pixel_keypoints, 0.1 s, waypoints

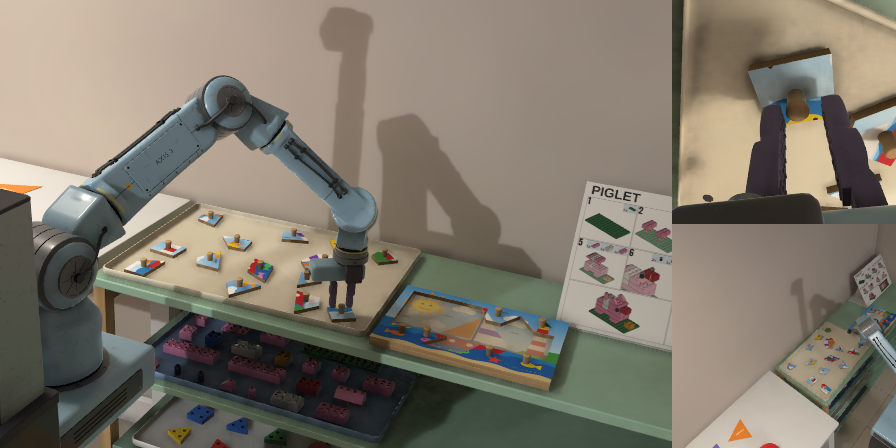R 21 152 1742, -8 92 39, -97 1 -23, 22. Base. Camera 859, 7 -92 -39

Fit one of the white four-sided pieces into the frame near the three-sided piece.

R515537502520617502499618502 B500499500
